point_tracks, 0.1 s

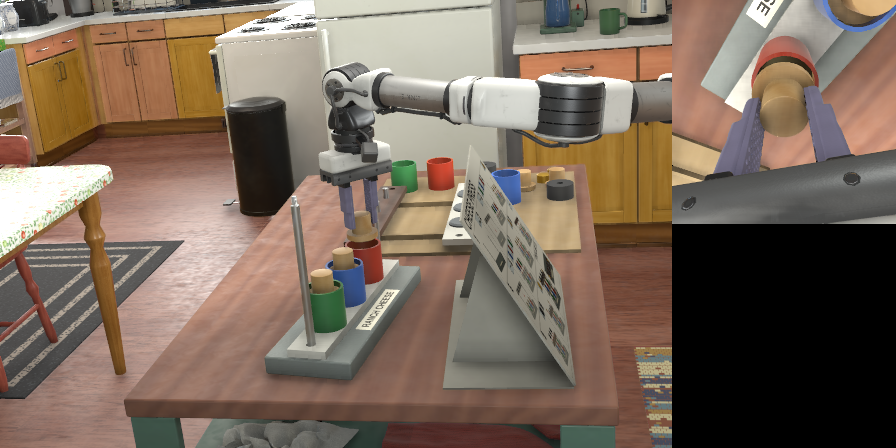R 41 -9 1581, 10 94 32, -87 24 -44, 32. Base. Camera 1501, -10 -94 -31
0: (353.1, 147.6, 1.542)
1: (373.0, 213.7, 1.592)
2: (346.4, 221.1, 1.569)
base: (0.000, 0.000, 0.000)

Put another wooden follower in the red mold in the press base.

0: (352.7, 150.6, 1.544)
1: (371.9, 216.8, 1.593)
2: (346.5, 223.8, 1.571)
